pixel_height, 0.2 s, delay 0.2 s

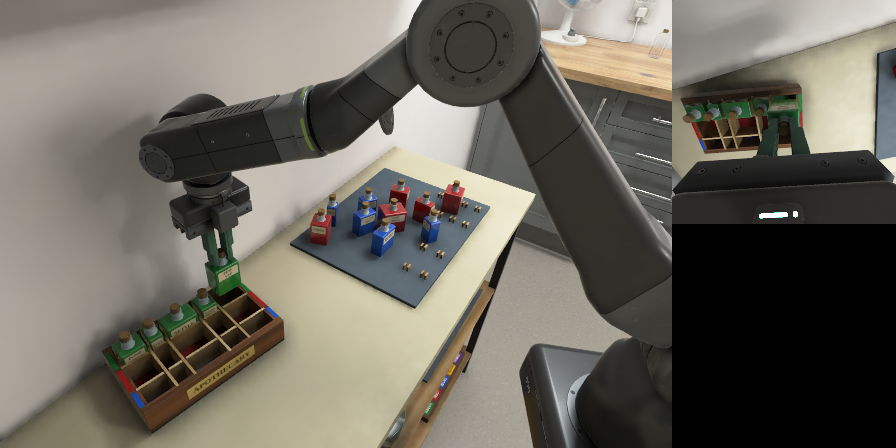R -171 487 545, 1 100 0, 71 0 70, 15. Base. Camera 638, 2 61 79, 100 -4 0

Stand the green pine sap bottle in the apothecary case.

R220254147500500500486 B500500500
